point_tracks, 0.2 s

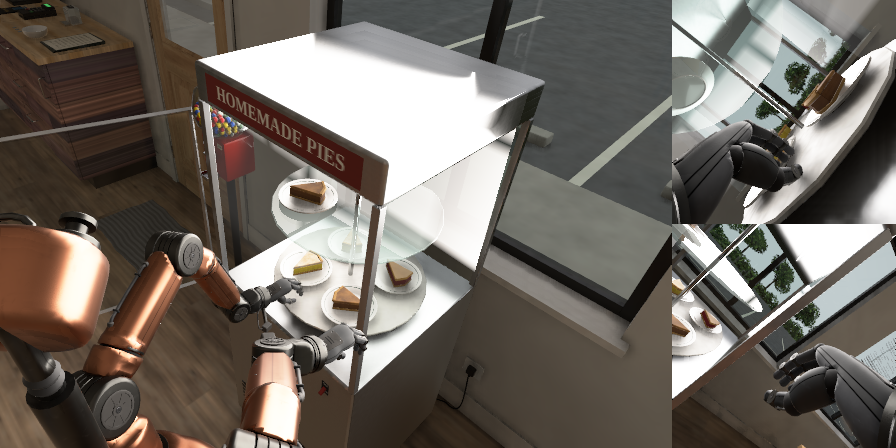R 23 251 940, 32 54 78, 72 -67 17, 16, tips 13 25 105, 18 53 105, 4 54 105, -11 54 102. L -121 220 1419, 42 38 82, -64 77 -3, 14, tips 14 -27 104, 18 -54 105, 4 -54 105, -11 -54 102. Camera 1077, 6 -78 -62
0: (326.6, 326.5, 0.847)
1: (339.9, 354.9, 0.937)
2: (352.8, 341.9, 0.944)
3: (0.013, 0.025, 0.105)
4: (0.018, 0.053, 0.105)
5: (0.004, 0.054, 0.105)
6: (-0.011, 0.054, 0.102)
10: (274.0, 284.6, 1.320)
11: (291.4, 299.9, 1.418)
12: (298.6, 291.3, 1.419)
13: (0.014, -0.027, 0.104)
14: (0.018, -0.054, 0.105)
15: (0.004, -0.054, 0.105)
16: (-0.011, -0.054, 0.102)

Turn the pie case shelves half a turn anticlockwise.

0: (327.1, 326.1, 0.848)
1: (340.1, 354.6, 0.939)
2: (353.1, 341.5, 0.945)
10: (282.0, 293.5, 1.306)
11: (296.7, 311.2, 1.403)
12: (308.1, 297.6, 1.405)
13: (0.015, -0.008, 0.106)
14: (0.018, -0.053, 0.105)
